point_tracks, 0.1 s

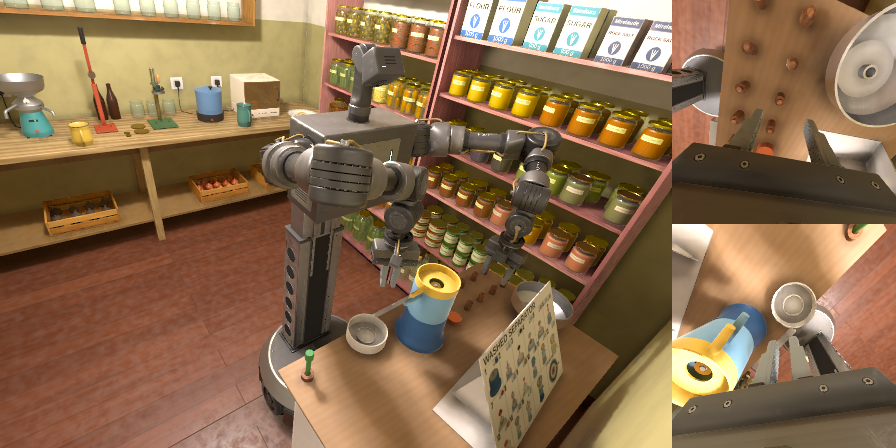R 136 150 910, -9 83 55, -100 -7 -7, 16. L 511 165 1123, -11 83 55, 66 47 -59, 58. Base. Camera 1685, 11 -83 -55
0: (395.7, 243.7, 0.844)
1: (393.8, 280.9, 0.911)
2: (380.2, 280.1, 0.909)
10: (507.9, 244.6, 1.057)
11: (505.1, 281.1, 1.100)
12: (482.8, 267.5, 1.146)
base: (0.000, 0.000, 0.000)

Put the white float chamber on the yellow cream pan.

0: (378.7, 256.9, 0.856)
1: (377.7, 292.5, 0.924)
2: (364.3, 291.7, 0.921)
10: (508.0, 244.6, 1.057)
11: (505.1, 281.0, 1.101)
12: (482.9, 267.5, 1.146)
base: (0.000, 0.000, 0.001)
